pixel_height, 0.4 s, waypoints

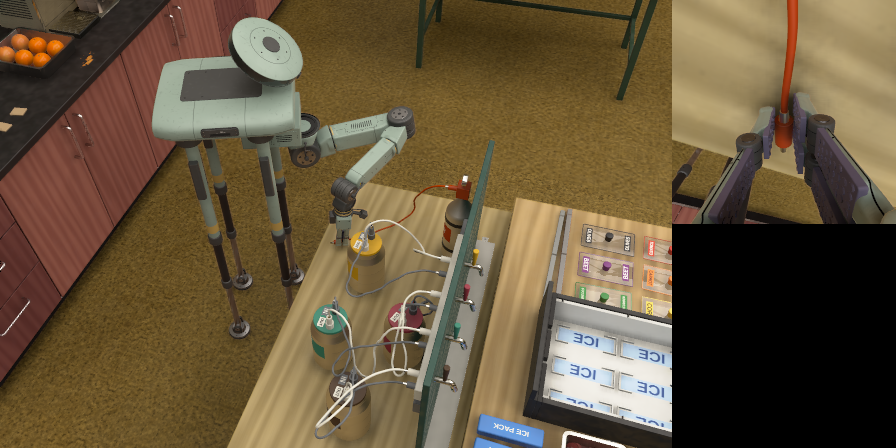R -51 1799 1533, -7 100 -1, 8 -1 -100, 15. Base. Camera 1822, -3 75 67, 100 4 0

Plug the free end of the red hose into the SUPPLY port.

R340209177499505499485 B500500500
